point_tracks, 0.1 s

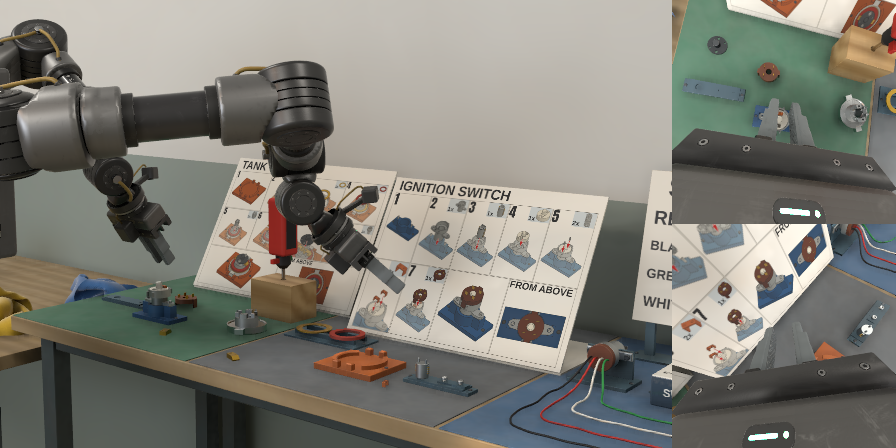R 94 96 1715, 73 64 24, 19 15 -97, 24. L -322 60 1956, 37 73 57, 76 11 -63, 16. Base. Camera 491, 1 -99 -16
0: (339.0, 235.0, 1.685)
1: (389.4, 278.9, 1.736)
2: (395.9, 284.5, 1.693)
10: (131.2, 207.4, 1.887)
11: (168.6, 256.3, 1.944)
12: (155.7, 253.8, 1.967)
base: (0.000, 0.000, 0.000)

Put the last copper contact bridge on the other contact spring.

0: (338.9, 235.0, 1.686)
1: (389.2, 278.9, 1.736)
2: (395.7, 284.5, 1.694)
10: (131.4, 203.0, 1.887)
11: (168.7, 252.2, 1.944)
12: (155.9, 249.7, 1.967)
